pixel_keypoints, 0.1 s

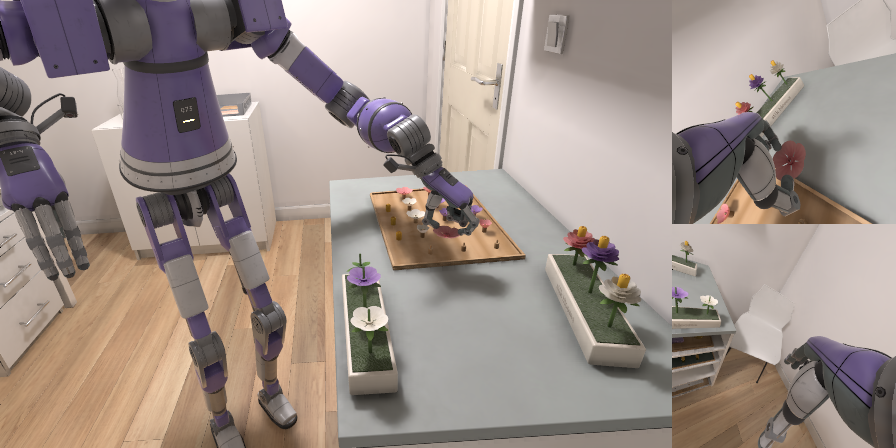R -359 29 566, 6 88 47, 61 34 -72, 96, tips 15 -12 123, 21 106 124, 4 106 125, -13 107 122. L 240 19 893, 7 88 47, -81 -22 54, 25, tips 17 -19 106, 17 -74 107, 7 -44 66, -10 -41 59. Base. Camera 542, -6 -88 -47

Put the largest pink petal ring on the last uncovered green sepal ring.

R199405500 L594436466586512466598520471t499497499i500503499m500500500r500500500 B500500500
